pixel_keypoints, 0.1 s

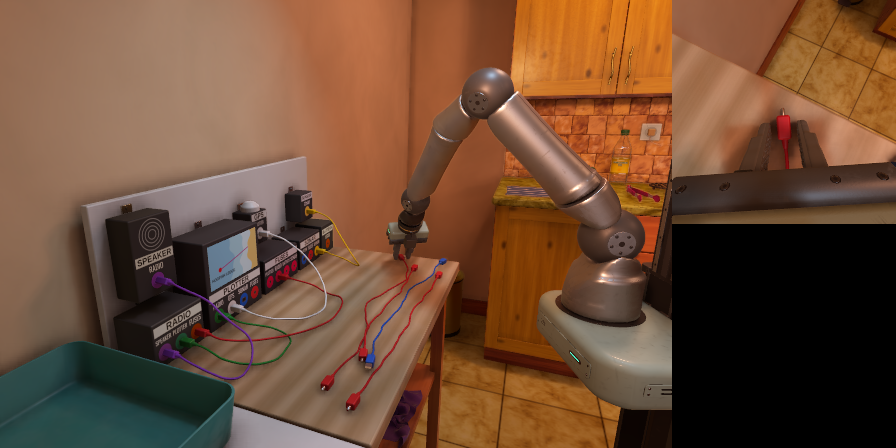R 201 93 1316, -6 71 70, 99 -5 13, 28. Base. Camera 454, -1 -97 -26

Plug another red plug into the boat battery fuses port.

R571503500561545501568543499 B500500500
